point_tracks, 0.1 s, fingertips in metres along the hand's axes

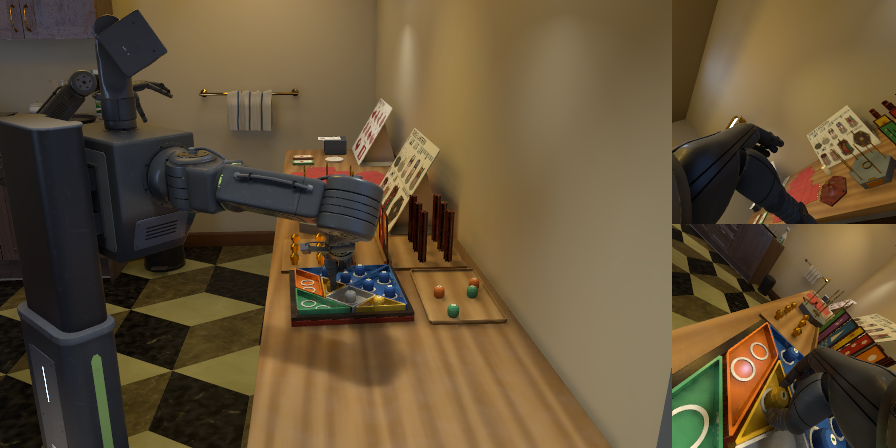R -9 139 1403, 0 93 36, -10 -36 93, 16, tips 12 20 104, 12 58 105, 6 38 52, -8 35 47, -18 35 42. L -510 -333 1709, 57 63 52, -67 73 -14, 81, tips 13 10 103, 18 -89 104, 3 -90 105, -11 -90 102, -24 -88 86. Base. Camera 606, 0 -95 -31
0: (330.9, 234.8, 1.359)
1: (331.8, 285.9, 1.386)
2: (330.4, 279.0, 1.419)
3 thumb: (0.012, 0.020, 0.104)
4 index: (0.012, 0.058, 0.105)
5 middle: (0.006, 0.038, 0.052)
6 ring: (-0.008, 0.035, 0.047)
7 little: (-0.018, 0.035, 0.042)
10: (123.9, 73.9, 1.646)
11: (143.1, 118.5, 1.702)
12: (168.4, 93.7, 1.716)
13 thumb: (0.013, 0.010, 0.103)
14 index: (0.018, -0.089, 0.104)
15 middle: (0.003, -0.090, 0.105)
16 ring: (-0.011, -0.090, 0.102)
17 little: (-0.024, -0.088, 0.086)
base: (0.000, 0.000, 0.000)

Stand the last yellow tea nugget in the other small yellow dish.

0: (331.2, 233.1, 1.358)
1: (332.0, 284.4, 1.384)
2: (330.6, 277.4, 1.418)
3 thumb: (0.012, 0.019, 0.104)
4 index: (0.012, 0.059, 0.106)
5 middle: (0.006, 0.037, 0.054)
6 ring: (-0.008, 0.036, 0.047)
7 little: (-0.018, 0.035, 0.043)
10: (123.8, 73.9, 1.646)
11: (143.1, 118.5, 1.702)
12: (168.3, 93.7, 1.716)
